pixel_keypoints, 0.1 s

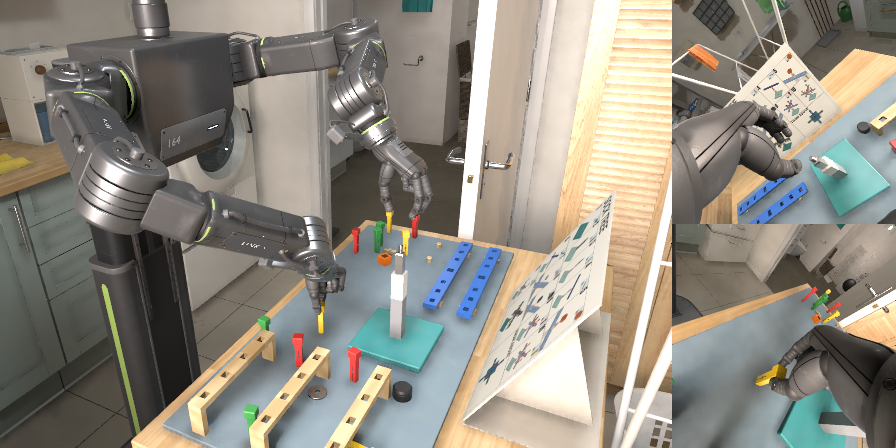R -29 152 1002, 2 91 41, 24 -40 88, 7, tips 13 25 104, 13 52 105, 5 37 53, -9 36 47, -18 35 43. L 110 -26 886, 1 91 41, -87 -20 45, 31, tips 13 -17 104, 20 -61 105, 5 -61 105, -8 -34 55, -18 -32 50. Base. Camera 1476, -2 -90 -43

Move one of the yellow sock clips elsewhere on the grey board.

R482535500482626498485612503t500499500i500501500m500500500r500500500l500500500 L568371500552471499578480501t500500500i500500500m501500500r500500500l501500500 B500500500
